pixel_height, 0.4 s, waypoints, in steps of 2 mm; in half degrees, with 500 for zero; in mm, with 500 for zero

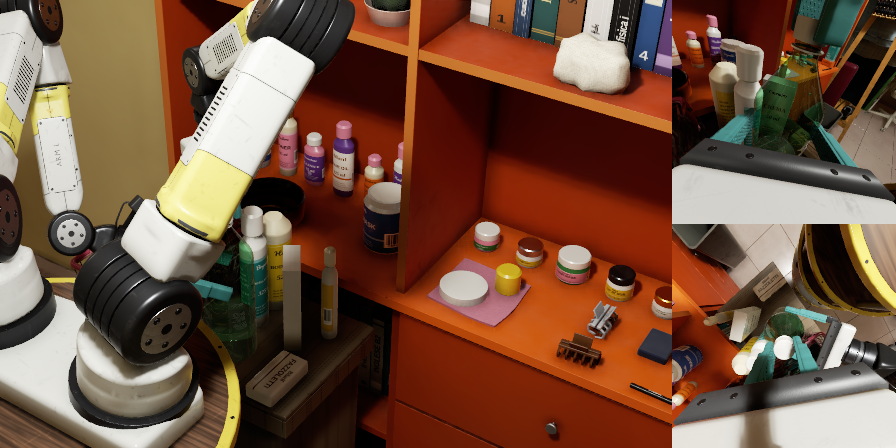R -171 1009 1500, 1 100 0, -84 0 -54, 31. L -176 1135 1501, 93 37 7, 8 -1 -100, 91. Camera 1954, 1 57 82, 100 -1 0

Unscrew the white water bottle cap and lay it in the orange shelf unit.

R222212472500407501469 L224275408501501501490
